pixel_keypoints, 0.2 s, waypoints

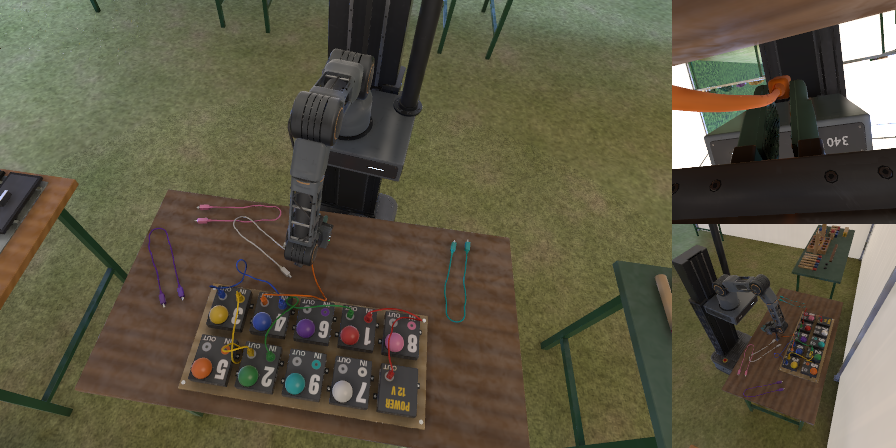R -45 -7 1177, 22 -38 90, -95 -29 11, 13. Base. Camera 1058, 3 -53 -84

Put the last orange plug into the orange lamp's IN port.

R474501439485486453478484451 B500500500
